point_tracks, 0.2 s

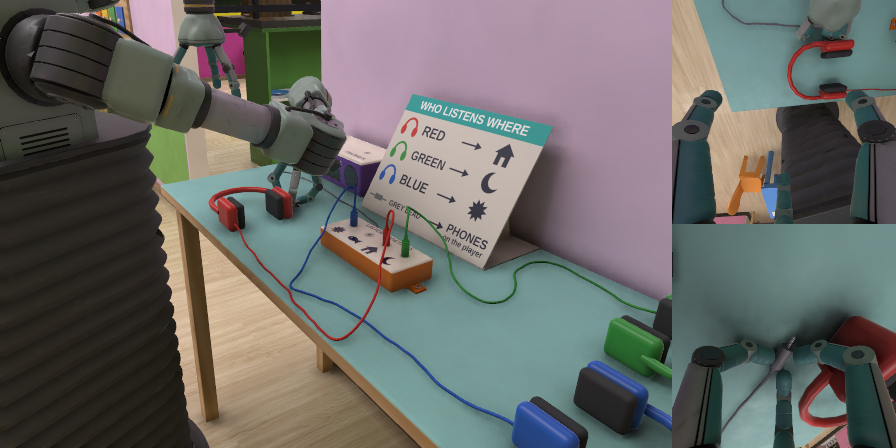R -100 -47 1228, -19 93 30, -86 -1 -52, 23, tips 0 -20 132, 17 10 133, -17 10 133. L -271 -283 1134, 0 91 40, 84 22 -50, 142, tips 0 82 147, 71 -41 147, -71 -41 147. Camera 1196, 0 -92 -40
0: (300.1, 151.1, 1.191)
1: (299.4, 202.7, 1.239)
2: (282.4, 202.2, 1.217)
3: (0.000, -0.020, 0.132)
4: (0.017, 0.010, 0.133)
5: (-0.017, 0.010, 0.133)
10: (200.3, 27.8, 1.086)
11: (234.6, 92.3, 1.094)
12: (179.2, 84.7, 1.175)
13: (0.000, 0.082, 0.147)
14: (0.071, -0.041, 0.147)
15: (-0.071, -0.041, 0.147)

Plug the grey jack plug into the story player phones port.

0: (300.2, 150.9, 1.192)
1: (297.8, 202.4, 1.237)
2: (284.2, 202.0, 1.219)
3: (0.000, -0.015, 0.133)
4: (0.013, 0.008, 0.133)
5: (-0.013, 0.008, 0.133)
10: (200.4, 27.8, 1.086)
11: (234.6, 92.3, 1.094)
12: (179.2, 84.6, 1.175)
